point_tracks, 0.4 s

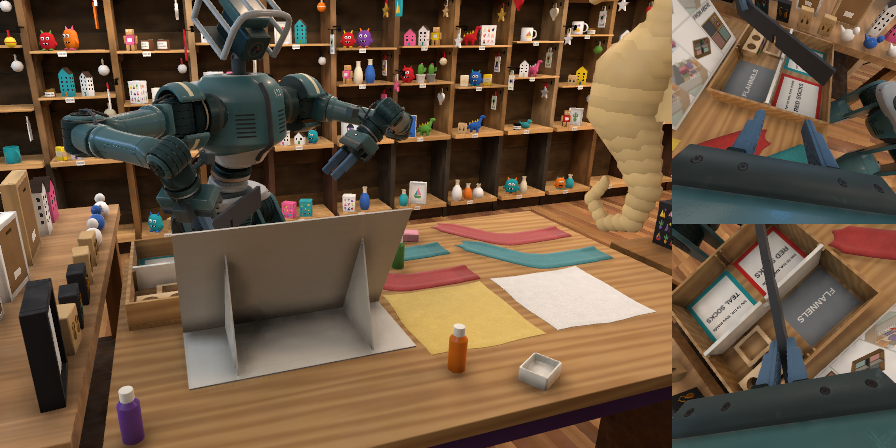R -272 13 1117, 13 64 76, 97 7 -22, 9. L -10 -133 1353, -69 72 -5, -38 -30 87, 50. Base. Camera 560, -1 -94 -33
0: (184.8, 190.1, 1.025)
1: (197.8, 228.9, 1.120)
2: (210.8, 229.9, 1.114)
10: (364.0, 136.5, 1.359)
11: (326.1, 167.4, 1.384)
12: (336.5, 173.5, 1.323)
base: (0.000, 0.000, 0.000)

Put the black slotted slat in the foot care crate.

0: (203.3, 200.8, 1.038)
1: (208.2, 238.8, 1.131)
2: (218.0, 238.6, 1.131)
